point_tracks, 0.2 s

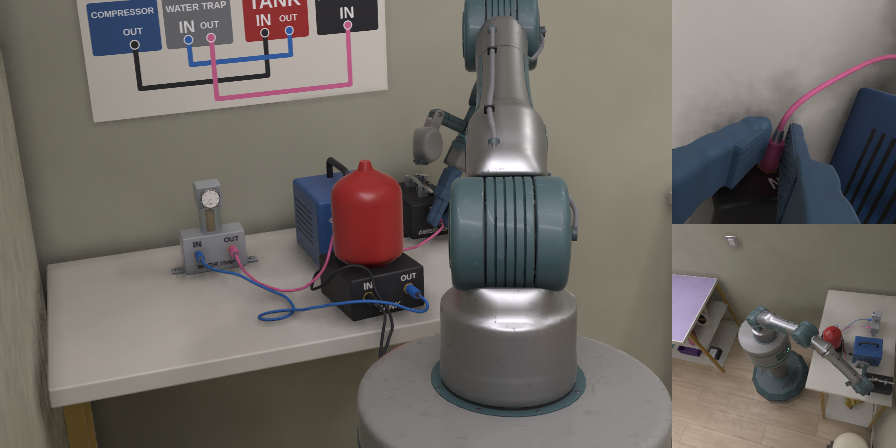R 184 -7 1703, -41 90 15, -86 -33 -39, 12. Base. Camera 606, -5 -94 -33
0: (463.5, 159.3, 1.686)
1: (442.4, 221.9, 1.709)
2: (428.1, 216.0, 1.697)
base: (0.000, 0.000, 0.000)

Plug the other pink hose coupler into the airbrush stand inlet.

0: (464.1, 159.3, 1.683)
1: (446.6, 223.5, 1.708)
2: (425.4, 214.9, 1.690)
